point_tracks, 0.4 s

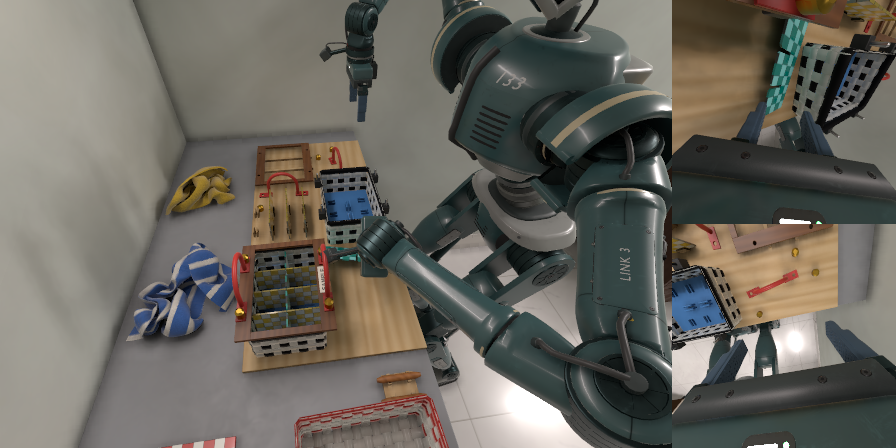R 58 -325 885, 0 70 72, -14 -71 69, 110. L 72 54 697, 1 12 99, 1 -99 12, 48. Base. Camera 614, 0 -70 -72
0: (358.4, 59.4, 0.799)
1: (360.6, 116.9, 0.840)
2: (351.9, 95.3, 0.930)
10: (374.1, 245.3, 0.578)
11: (367.9, 232.4, 0.701)
12: (367.9, 263.7, 0.693)
base: (0.000, 0.000, 0.000)

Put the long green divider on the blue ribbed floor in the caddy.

0: (358.3, 59.4, 0.799)
1: (360.6, 116.9, 0.840)
2: (351.8, 95.4, 0.930)
10: (369.1, 260.3, 0.578)
11: (368.1, 237.7, 0.697)
12: (365.6, 268.8, 0.698)
